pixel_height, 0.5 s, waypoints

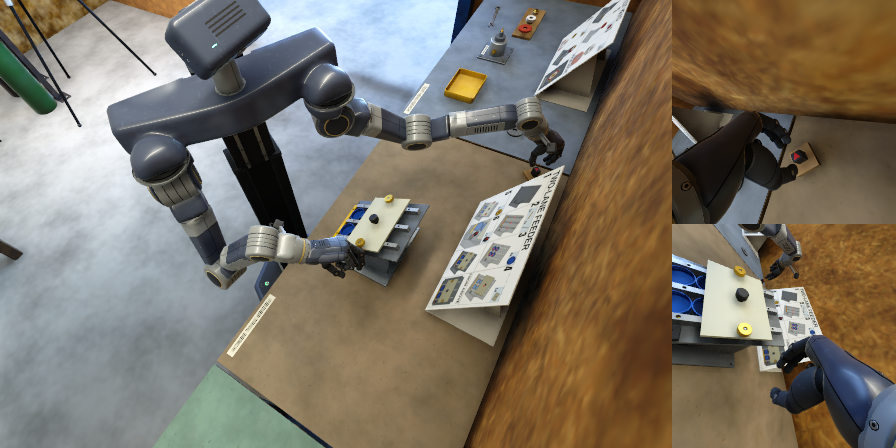R -45 826 384, 42 87 -27, 87 -29 41, 30, tips 15 24 124, 24 69 125, 6 69 126, -10 40 66, -21 40 60. L 565 926 776, -1 100 -1, -98 -1 -21, 33, tips 15 -23 124, 24 -70 125, 7 -71 125, -10 -40 66, -21 -39 60. Base. Camera 1008, -8 84 53, 100 10 0

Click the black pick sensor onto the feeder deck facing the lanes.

R348268182500500500501t500500500i500500501m500500500l500500500 L539164063501499498500t500500500i500500500m499500500r500500500l500500500 B500500500
